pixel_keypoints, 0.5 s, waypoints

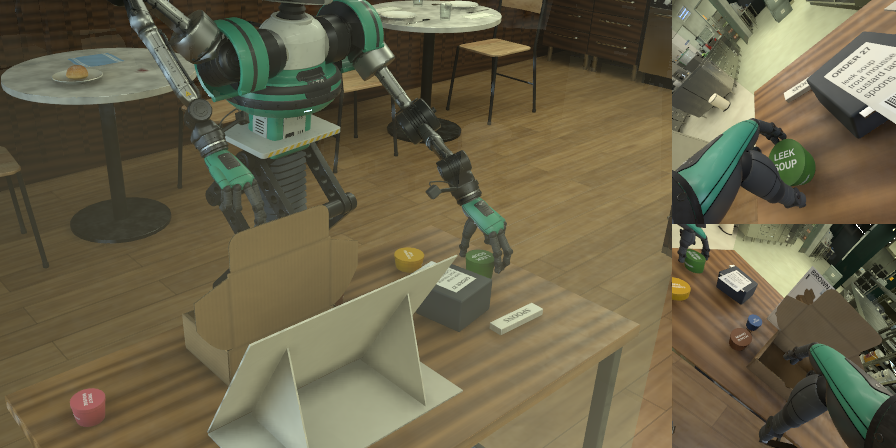R -195 -20 1583, 0 90 44, 72 31 -62, 96, tips 15 -12 123, 23 106 124, 6 106 125, -10 40 66, -21 39 60. L 332 80 1746, -1 89 45, -73 -31 61, 83, tips 15 2 125, 23 -96 126, 6 -96 126, -10 -40 66, -22 -39 59. Base. Camera 888, 0 -90 -44

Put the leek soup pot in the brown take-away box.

R402404500t500500500i499500500m499500500r500500500l500500501 L648483501626543500660564503t500497500i500506500m500509500r499500501l501500501
